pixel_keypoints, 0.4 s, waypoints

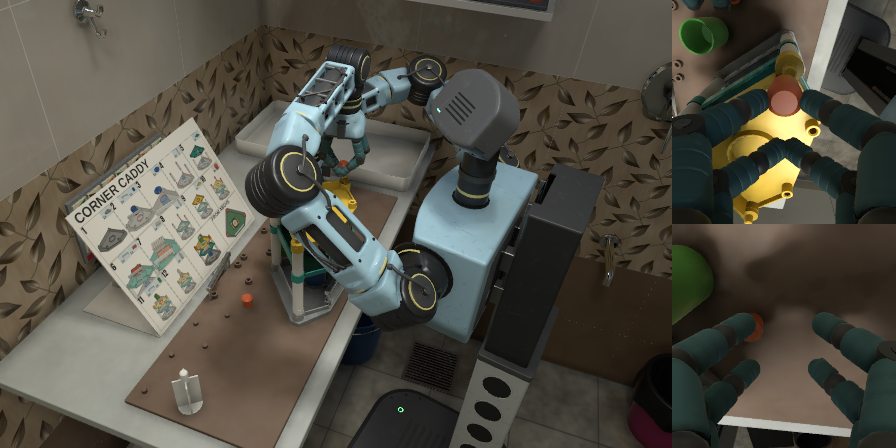R -69 -52 1368, -4 78 62, 19 -61 77, 36, tips 19 -26 131, 19 26 131, -19 26 131, -19 -26 131. L 13 -120 1133, -4 78 62, 98 14 -11, 17, tips 19 17 130, 19 -17 131, -19 -4 126, -19 6 127. Base. Camera 904, 4 -78 -63

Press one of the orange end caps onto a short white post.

R472407500468479497474457502t500500500i500500500m500500500r500499500 L510337507513416508502413506t500478490i500536480m500521487r500479487 B500500500
